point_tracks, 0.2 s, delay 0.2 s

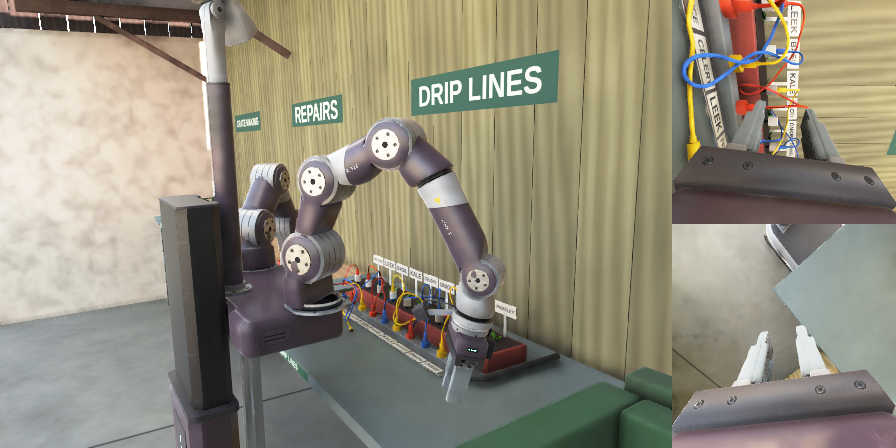R 212 298 905, -17 95 28, 5 -27 96, 32. L 40 240 1683, 83 -13 54, 6 -94 -32, 47. Base. Camera 636, -4 -98 -17
0: (468.0, 328.8, 0.872)
1: (454.7, 396.5, 0.880)
2: (449.7, 379.6, 0.930)
10: (316.7, 302.3, 1.618)
11: (347.7, 285.5, 1.673)
12: (346.3, 303.4, 1.694)
base: (0.000, 0.000, 0.000)

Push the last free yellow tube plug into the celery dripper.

0: (468.1, 328.8, 0.872)
1: (454.8, 396.6, 0.880)
2: (449.8, 379.6, 0.930)
10: (313.4, 304.2, 1.624)
11: (348.1, 290.7, 1.658)
12: (344.3, 305.3, 1.694)
